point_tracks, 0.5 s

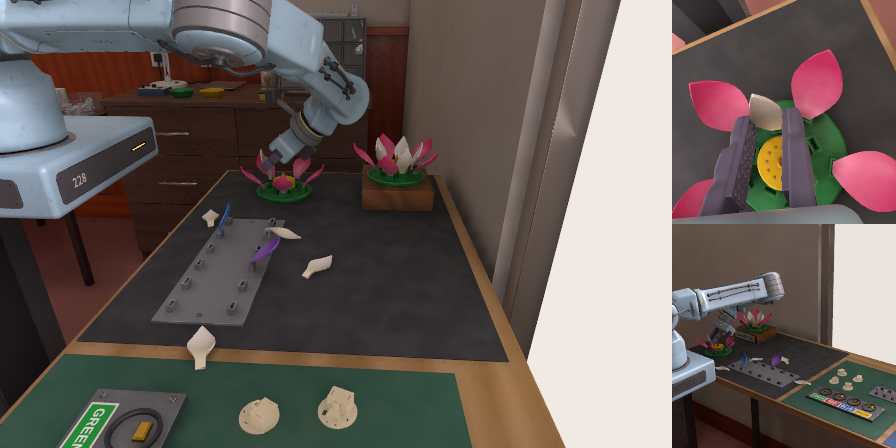R -126 -128 855, -70 51 49, 27 -45 85, 21. Camera 324, 0 -90 -44
0: (312.4, 121.7, 0.796)
1: (268.0, 162.7, 0.838)
2: (276.0, 156.2, 0.872)

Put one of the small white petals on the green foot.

0: (312.8, 131.4, 0.803)
1: (270.0, 170.7, 0.849)
2: (276.1, 165.5, 0.876)
